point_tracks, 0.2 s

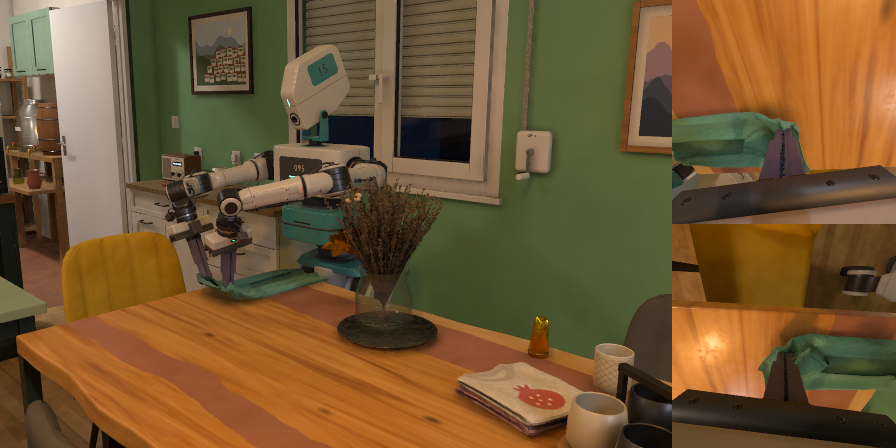R -398 148 1844, 30 95 7, 73 -27 63, 3. L -312 166 1751, -10 87 49, -73 27 -63, 3. Base. Camera 1342, 0 -98 -20
0: (191.7, 234.1, 1.835)
1: (200.8, 272.8, 1.837)
2: (207.2, 270.4, 1.851)
10: (227.6, 245.2, 1.692)
11: (223.6, 281.7, 1.743)
12: (230.4, 279.1, 1.758)
base: (0.000, 0.000, 0.000)

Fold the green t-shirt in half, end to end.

0: (191.9, 233.1, 1.836)
1: (200.8, 271.9, 1.837)
2: (207.7, 269.3, 1.852)
10: (227.9, 244.3, 1.693)
11: (223.6, 281.0, 1.743)
12: (230.9, 278.1, 1.759)
